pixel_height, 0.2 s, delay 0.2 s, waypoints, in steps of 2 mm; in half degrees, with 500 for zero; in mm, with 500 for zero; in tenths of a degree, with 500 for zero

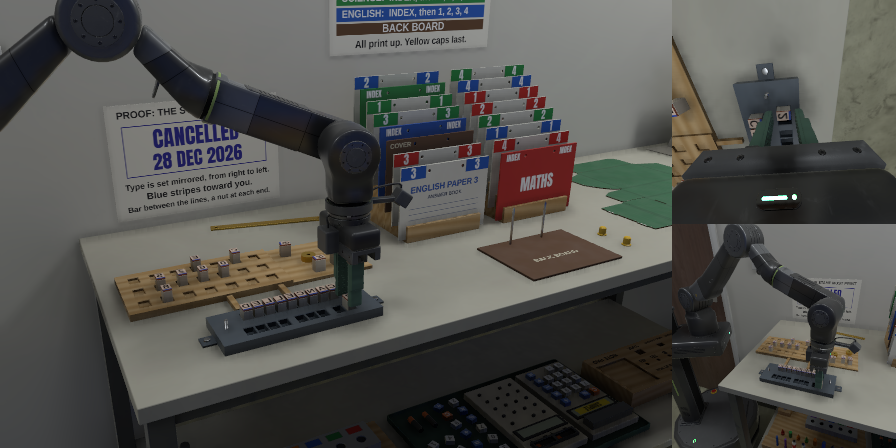R 18 453 881, 0 100 0, 45 0 -89, 31. Base. Camera 1343, 0 36 93, 100 0 0

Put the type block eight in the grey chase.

R315271460500500500500
